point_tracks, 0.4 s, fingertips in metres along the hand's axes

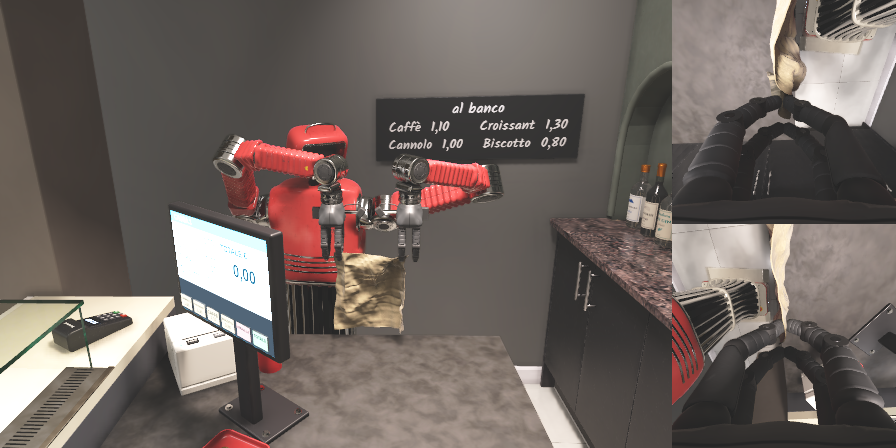R -7 83 1364, 3 95 31, -12 31 -94, 0, tips 19 -4 148, 18 9 148, -18 6 148, -18 -5 148. L 195 85 1339, 2 95 31, 13 -31 94, 0, tips 18 5 147, 18 -10 147, -18 -5 148, -18 6 148. Camera 755, -3 -95 -30
0: (331.1, 211.4, 1.328)
1: (332.8, 252.0, 1.374)
2: (331.8, 254.7, 1.355)
3 thumb: (0.019, -0.004, 0.148)
4 index: (0.018, 0.009, 0.148)
5 middle: (-0.018, 0.006, 0.148)
6 ring: (-0.018, -0.005, 0.148)
10: (408.6, 211.7, 1.302)
11: (407.4, 253.1, 1.348)
12: (407.5, 255.8, 1.330)
13 thumb: (0.018, 0.005, 0.147)
14 index: (0.018, -0.010, 0.147)
15 middle: (-0.018, -0.005, 0.148)
16 ring: (-0.018, 0.006, 0.148)

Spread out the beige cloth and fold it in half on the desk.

0: (331.1, 211.4, 1.328)
1: (332.8, 252.0, 1.374)
2: (331.9, 254.6, 1.355)
3 thumb: (0.018, 0.005, 0.143)
4 index: (0.018, -0.005, 0.142)
5 middle: (-0.018, -0.005, 0.143)
6 ring: (-0.018, 0.006, 0.143)
10: (409.0, 211.8, 1.302)
11: (407.8, 253.2, 1.349)
12: (407.9, 256.0, 1.329)
13 thumb: (0.018, -0.005, 0.142)
14 index: (0.018, 0.005, 0.141)
15 middle: (-0.018, 0.011, 0.140)
16 ring: (-0.018, -0.011, 0.140)
